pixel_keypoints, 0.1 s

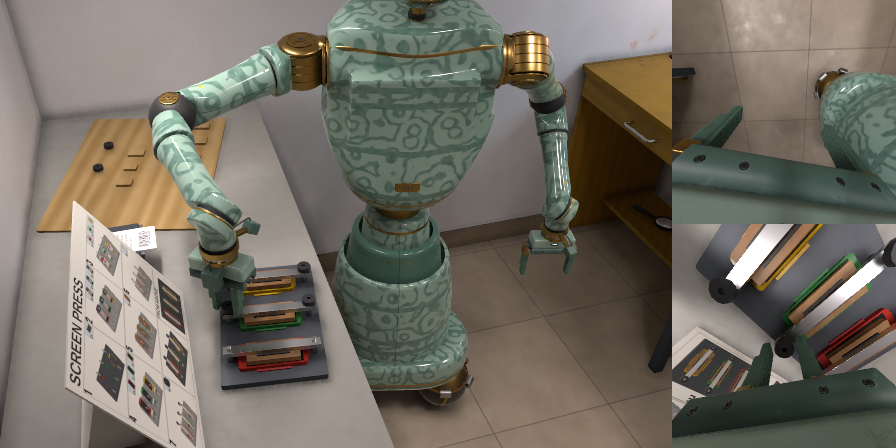R -203 152 1242, 0 79 61, 93 23 -30, 33. L 573 124 1821, 0 79 61, -100 1 -1, 110. Base. Camera 1744, 0 -79 -61

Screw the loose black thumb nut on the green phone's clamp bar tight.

R384548500377621492406617508 L714515500 B500500500
